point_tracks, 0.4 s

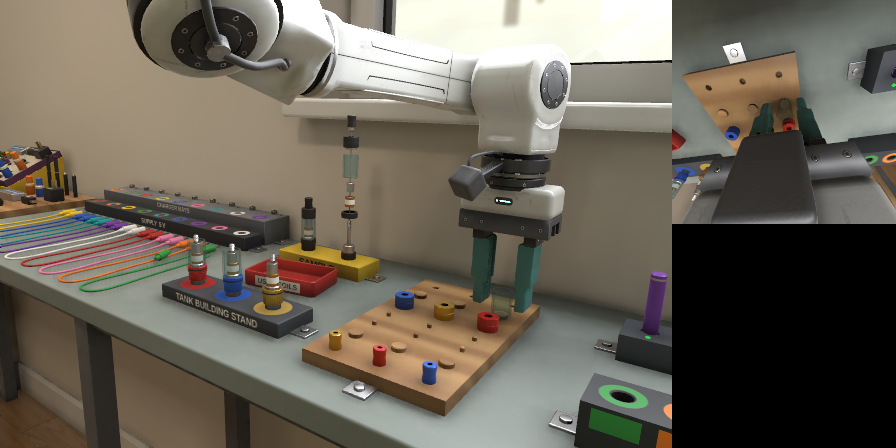R 184 77 581, -2 97 22, 80 15 -57, 35. Base. Camera 246, 2 -97 -23
0: (511.8, 185.3, 0.555)
1: (477.1, 287.3, 0.597)
2: (526.5, 298.7, 0.565)
base: (0.000, 0.000, 0.000)

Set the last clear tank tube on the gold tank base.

0: (511.9, 188.0, 0.555)
1: (484.1, 291.2, 0.593)
2: (519.1, 299.3, 0.571)
